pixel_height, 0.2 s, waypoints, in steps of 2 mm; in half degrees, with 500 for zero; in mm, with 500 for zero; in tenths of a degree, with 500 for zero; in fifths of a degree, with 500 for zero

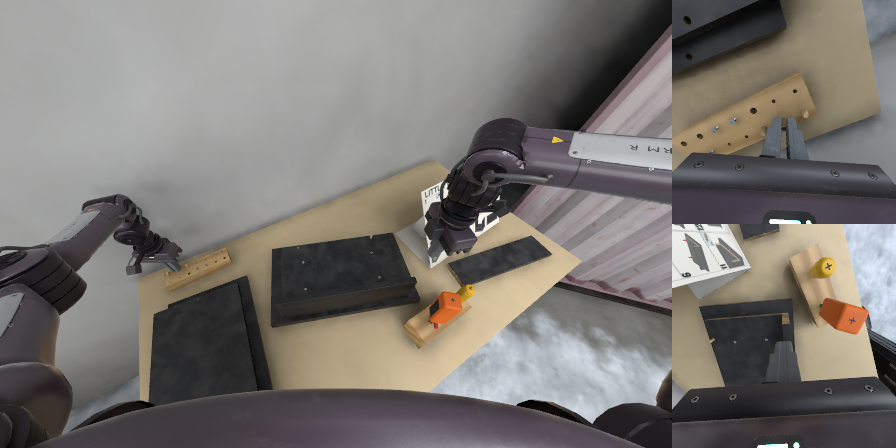R 240 464 299, 1 100 0, 17 0 -98, 0. L -550 684 375, 0 100 0, -100 0 -1, 6. Base. Head 0 50. Camera 1502, 0 77 64, 100 0 0

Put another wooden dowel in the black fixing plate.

R450250527500500501501 L171264418501501500494 B500500500 E499501
